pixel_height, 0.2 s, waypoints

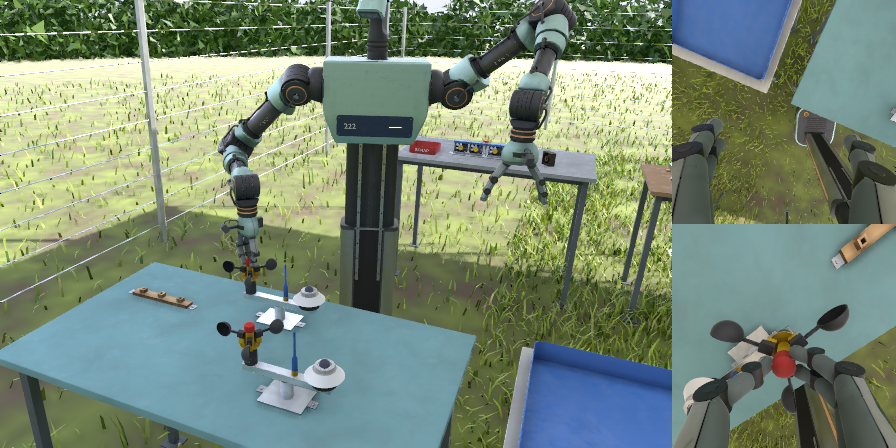R -250 702 1489, 0 100 -1, -53 0 85, 18, tips 0 -20 145, 12 14 146, -12 17 146. L 466 433 1328, 0 100 0, -100 0 6, 126, tips 0 75 145, 12 -74 147, -12 -74 147. Base. Camera 885, 1 36 93, 100 -2 0

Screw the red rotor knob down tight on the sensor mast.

R248260183500485500507t500497500i500506500m500505500 L513196452 B500500500
